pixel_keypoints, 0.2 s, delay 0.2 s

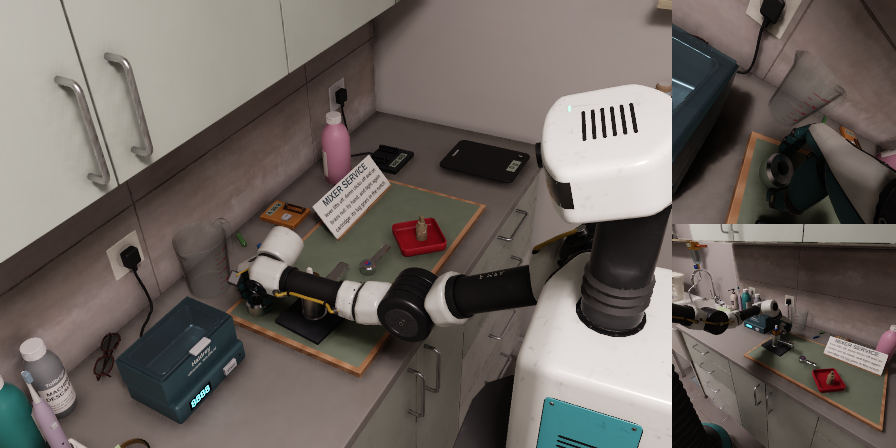R -173 167 1463, 6 80 59, -65 -42 64, 55, tips 15 12 124, 24 83 126, 6 82 125, -10 40 66, -22 39 60. Base. Camera 1022, -7 -81 -59

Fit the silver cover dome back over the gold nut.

R413552502429624505413604499t500506500i500492500m500492500r500500500l500500500 B500500500
